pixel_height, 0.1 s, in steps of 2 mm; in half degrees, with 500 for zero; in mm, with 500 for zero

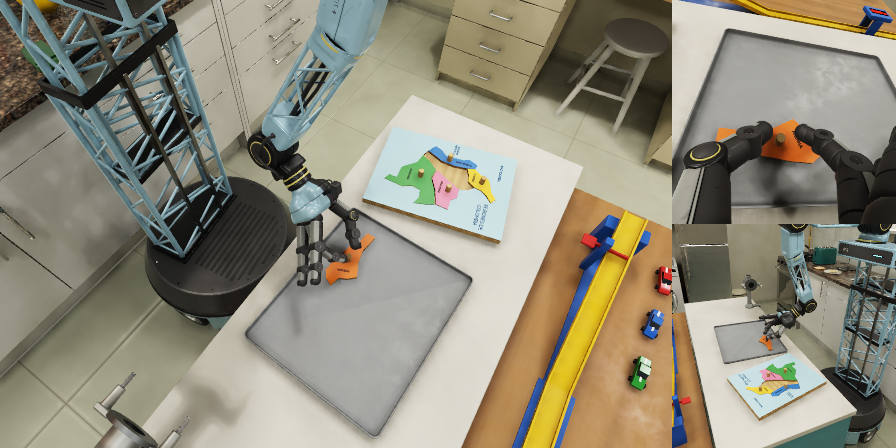R 26 837 465, 56 62 -55, -61 -14 -78, 25, tips 0 -25 176, 30 125 157, 0 23 178, -30 122 159. Camera 1698, 0 85 53, 100 0 0

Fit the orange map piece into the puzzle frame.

R345250424t500500500i500499501m500501500r500503497
